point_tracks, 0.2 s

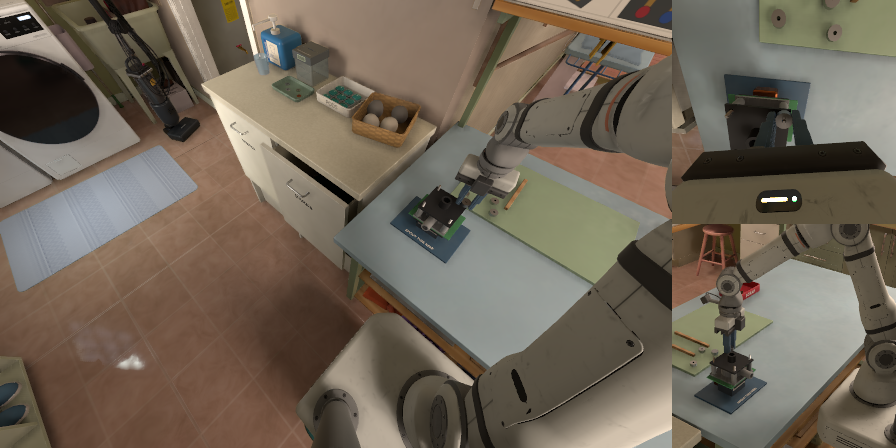R 337 -57 624, 0 53 85, 84 46 -29, 22. Base. Camera 626, 0 -53 -85
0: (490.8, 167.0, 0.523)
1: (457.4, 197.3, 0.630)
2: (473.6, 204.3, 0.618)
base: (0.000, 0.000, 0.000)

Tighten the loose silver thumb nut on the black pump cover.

0: (490.7, 167.1, 0.523)
1: (455.5, 196.4, 0.632)
2: (475.6, 205.2, 0.617)
